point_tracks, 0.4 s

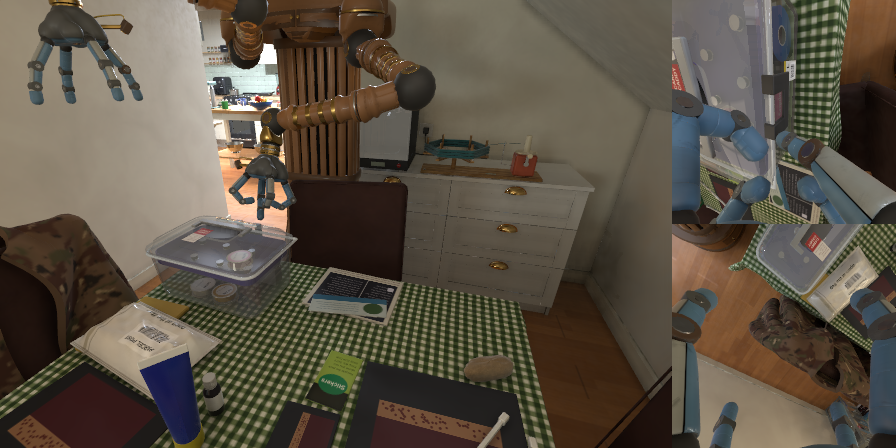R -584 -308 795, 4 93 36, -50 33 -80, 195, tips 0 -110 179, 109 0 179, 0 109 179, -109 0 179. L -228 -29 1008, -15 99 3, -40 -9 91, 15, tips 0 0 179, 34 0 132, 0 -34 132, -34 0 132. Camera 572, -1 -91 -42
0: (75.1, 37.6, 0.751)
1: (135.5, 93.4, 0.881)
2: (36.7, 95.6, 0.709)
3: (0.000, -0.110, 0.179)
4: (0.109, 0.000, 0.179)
5: (0.000, 0.109, 0.179)
6: (-0.109, 0.000, 0.179)
10: (265.6, 174.3, 1.004)
11: (258.8, 213.2, 1.024)
12: (261.1, 213.9, 0.992)
13: (0.000, 0.000, 0.179)
14: (0.034, 0.000, 0.132)
15: (0.000, -0.034, 0.132)
16: (-0.034, 0.000, 0.132)

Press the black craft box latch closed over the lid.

0: (75.1, 37.5, 0.751)
1: (135.5, 93.4, 0.881)
2: (36.6, 95.4, 0.709)
10: (260.4, 150.2, 0.934)
11: (255.1, 192.3, 0.962)
12: (257.2, 193.0, 0.931)
13: (0.000, 0.000, 0.178)
15: (0.000, -0.035, 0.133)
